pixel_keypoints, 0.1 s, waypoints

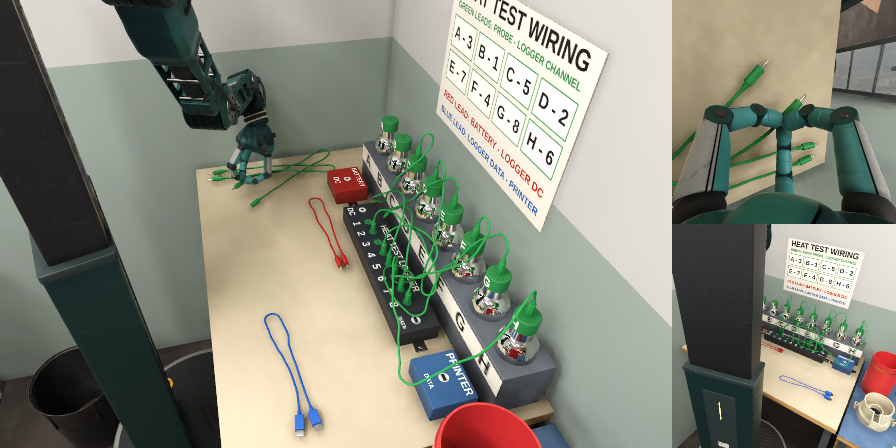R -242 -108 1277, -35 89 31, -92 -38 5, 0, tips 0 -10 136, 6 3 133, -8 4 137. Base. Camera 797, 1 -76 -65

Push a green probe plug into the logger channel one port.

R424367494415435495405428495t500514488i485492487m522488480 B500500500
